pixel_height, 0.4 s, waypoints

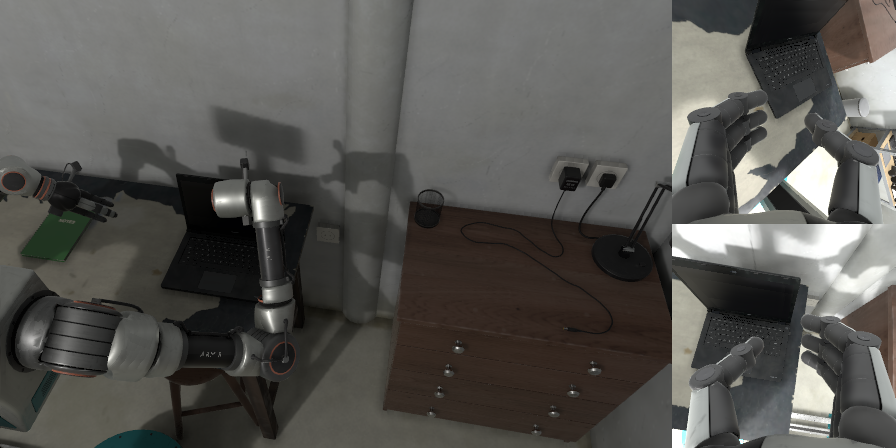R -206 929 857, 4 75 66, 100 -9 4, 40, tips 0 -32 144, 23 26 146, 0 26 146, -23 26 146. L -627 1016 900, 68 72 14, 65 -49 -58, 40, tips 0 32 144, 23 -26 146, 0 -26 146, -23 -26 146. Base. Camera 1225, 0 76 64, 100 0 0

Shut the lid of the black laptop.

R249184281481512506499t500502500i500502501m500502501r500502501 L121217160476486517499t500498500i500498500m500498500r500498500
